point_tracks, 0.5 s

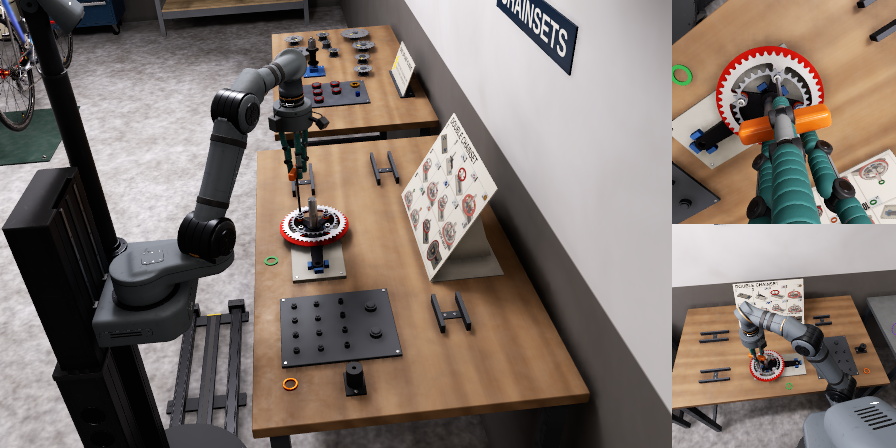R -104 -147 1770, 4 82 57, -25 -54 80, 27. Base. Camera 1070, -5 -82 -57
0: (293.5, 129.7, 1.702)
1: (298.8, 173.4, 1.751)
2: (295.3, 165.3, 1.789)
base: (0.000, 0.000, 0.000)

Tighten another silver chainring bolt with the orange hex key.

0: (293.6, 130.9, 1.704)
1: (297.9, 172.2, 1.764)
2: (296.4, 168.7, 1.780)
